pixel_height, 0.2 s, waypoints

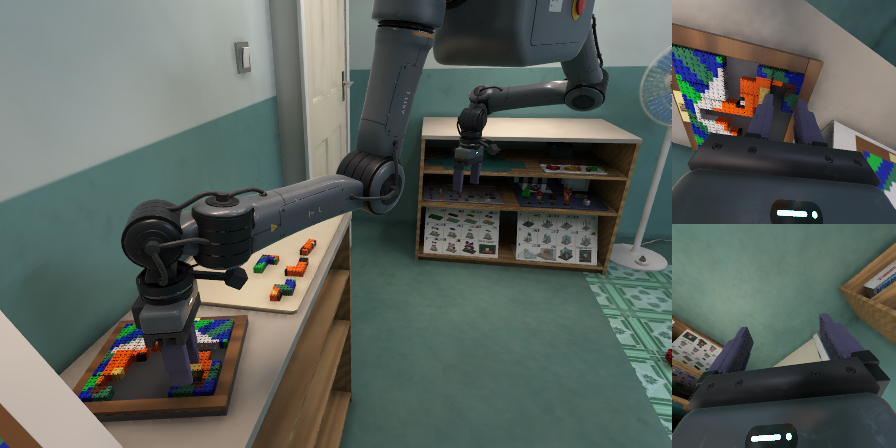R 419 452 1325, 0 100 0, -72 0 -69, 94. L -226 422 467, 0 100 0, 8 0 -100, 31. Base. Camera 481, -1 40 91, 100 2 0

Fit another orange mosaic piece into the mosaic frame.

R465183029 L189344062500481500500 B500500500
